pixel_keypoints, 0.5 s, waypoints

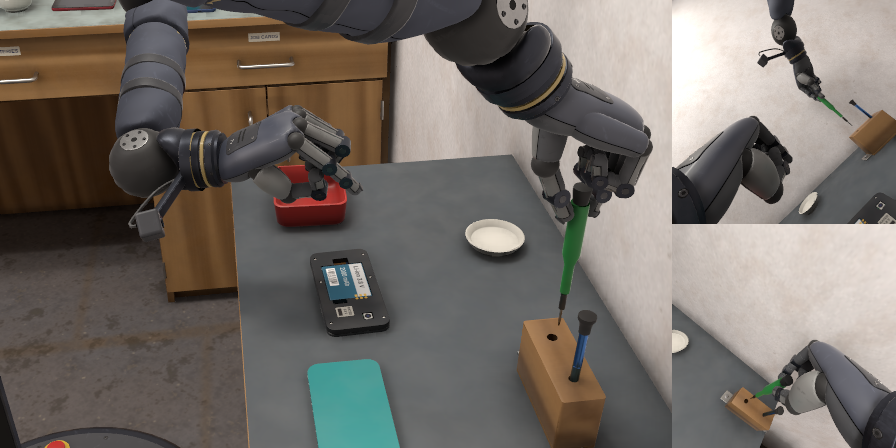R 205 -16 741, 8 82 57, 96 -21 17, 2, tips 16 35 124, 16 59 126, 6 45 62, -10 43 56, -21 39 53. L 15 -40 910, 87 41 26, -48 62 62, 0, tips 21 -44 81, 17 -48 124, 6 -44 74, -10 -40 66, -23 -38 60. Base. Camera 1489, -1 -83 -56

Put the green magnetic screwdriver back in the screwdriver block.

R751290505729485505749479504t503522491i504477491m500500500r500499499l501500500 L410366500t500500500i500500501m500500501r500500500l500500500 B500500500
